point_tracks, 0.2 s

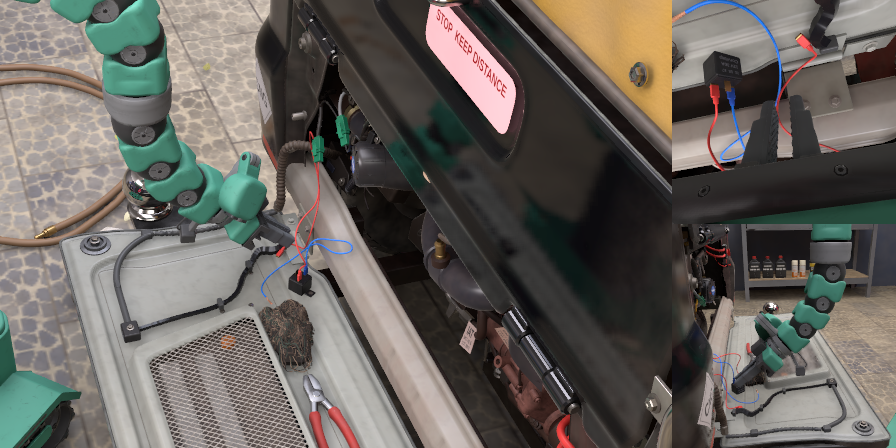R -84 18 1799, 67 37 64, -34 -61 71, 13. Camera 1242, 6 -77 -63
0: (227.7, 206.2, 1.722)
1: (285.8, 240.7, 1.787)
2: (279.4, 228.0, 1.811)

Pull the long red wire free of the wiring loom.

0: (233.9, 205.0, 1.720)
1: (294.8, 239.7, 1.778)
2: (289.7, 226.8, 1.802)
